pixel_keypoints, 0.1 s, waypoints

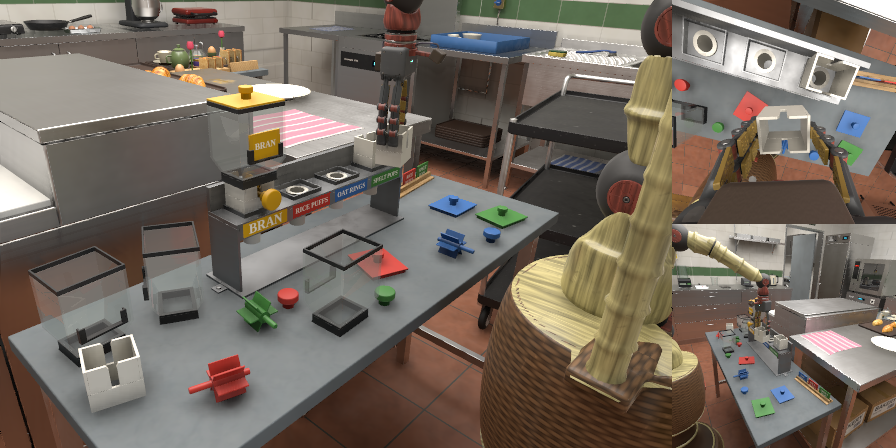R 126 -198 1125, -2 90 44, 41 -39 82, 73. Base. Camera 566, 3 -90 -43

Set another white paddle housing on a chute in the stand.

R525285508511375513532363502 B501501500
